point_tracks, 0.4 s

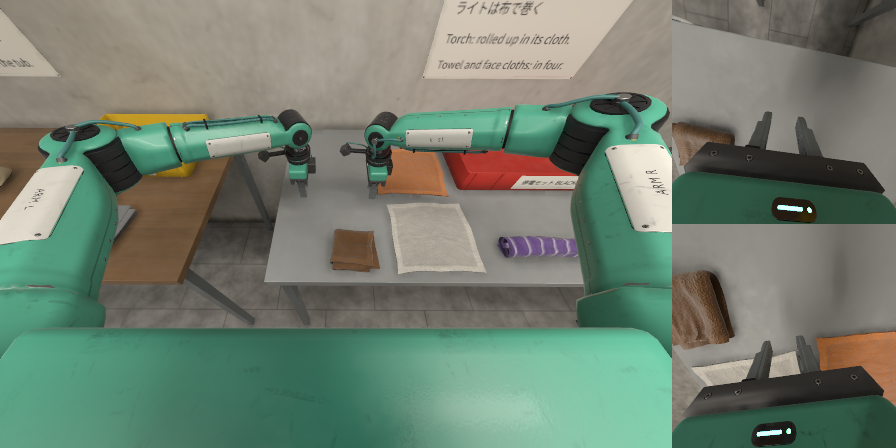R 115 -108 722, 0 57 82, 0 -82 57, 36. L -103 -114 721, 0 57 82, 0 -82 57, 36. Base. Head 0 55. Camera 626, 0 -57 -82
0: (376.2, 159.3, 0.624)
1: (371.4, 195.9, 0.706)
2: (369.9, 183.1, 0.738)
10: (297.8, 157.4, 0.622)
11: (303.7, 181.2, 0.737)
12: (302.2, 194.0, 0.706)
base: (0.000, 0.000, 0.000)
head: (0.000, 0.960)

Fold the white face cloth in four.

0: (376.5, 159.4, 0.624)
1: (371.7, 195.9, 0.707)
2: (370.1, 183.2, 0.739)
10: (298.3, 157.3, 0.622)
11: (304.0, 181.1, 0.737)
12: (302.5, 193.9, 0.706)
base: (0.001, -0.100, 0.001)
